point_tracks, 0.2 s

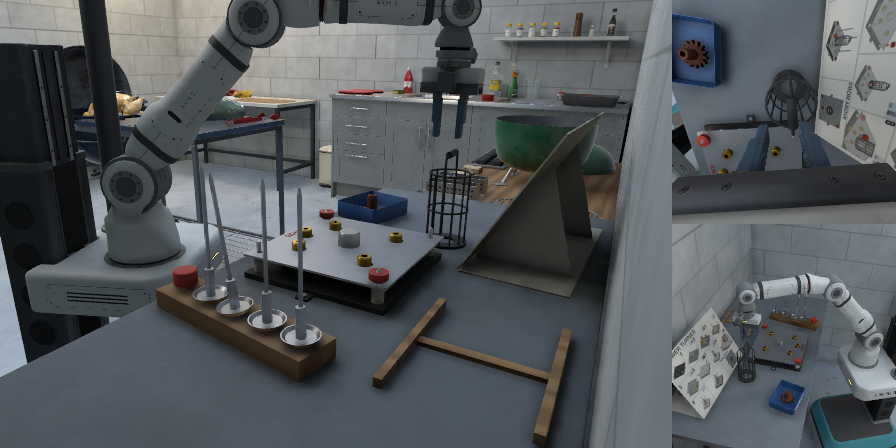R 221 -184 986, -2 95 32, 88 17 -45, 34. Base. Camera 356, 1 -95 -31
0: (452.3, 66.8, 0.948)
1: (433.4, 129.2, 0.998)
2: (459.9, 131.5, 0.974)
base: (0.000, 0.000, 0.000)

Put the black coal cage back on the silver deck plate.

0: (458.0, 71.8, 0.951)
1: (439.0, 133.7, 1.001)
2: (465.4, 136.1, 0.976)
